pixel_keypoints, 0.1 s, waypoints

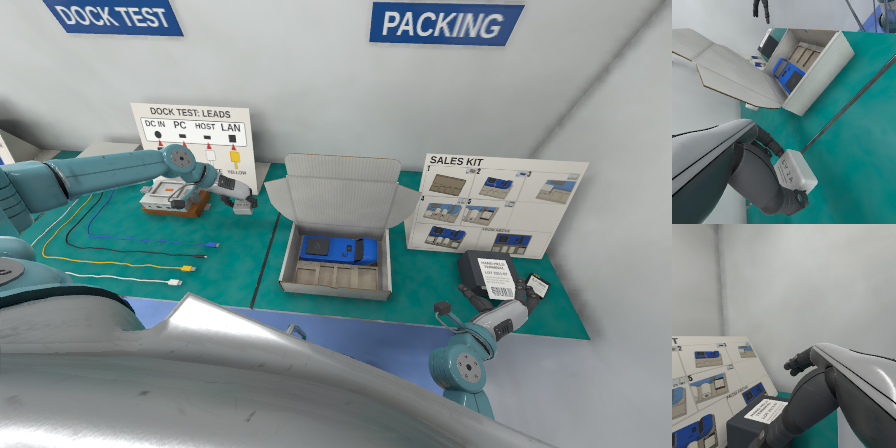R 352 141 509, 30 -36 88, 90 -20 -39, 96, tips 15 -12 123, 21 106 124, 4 106 125. L -288 -60 700, -11 34 93, -99 -1 -12, 32, tips 15 -13 124, 16 -76 125, 6 -45 62. Base. Head 20 54. Camera 648, 0 -58 -81

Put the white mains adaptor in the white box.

R673651501624594501684587501 L395441501402470502414470500t500486498i501513497m500500500 B497497517
